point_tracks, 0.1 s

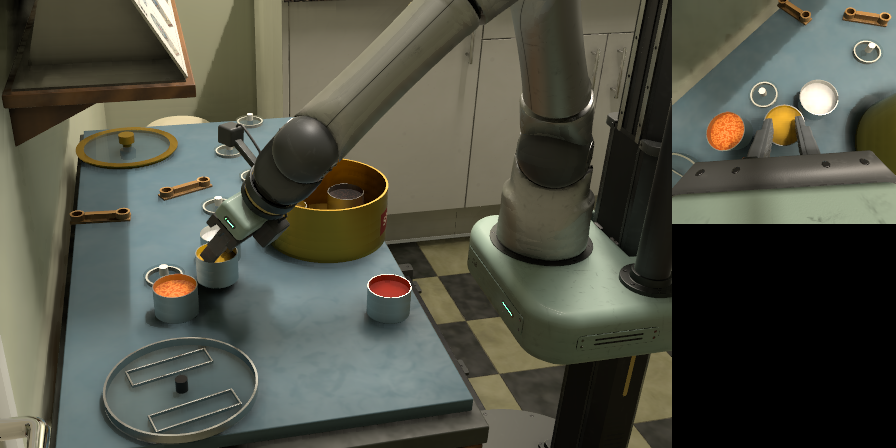R -154 32 1104, -54 53 66, 53 -40 75, 29. Base. Camera 1452, 2 -88 -48
0: (262.3, 197.8, 1.025)
1: (207.0, 255.2, 1.086)
2: (230.5, 239.9, 1.123)
base: (0.000, 0.000, 0.000)

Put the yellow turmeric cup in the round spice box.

0: (261.8, 199.5, 1.026)
1: (205.9, 257.4, 1.085)
2: (230.8, 241.0, 1.124)
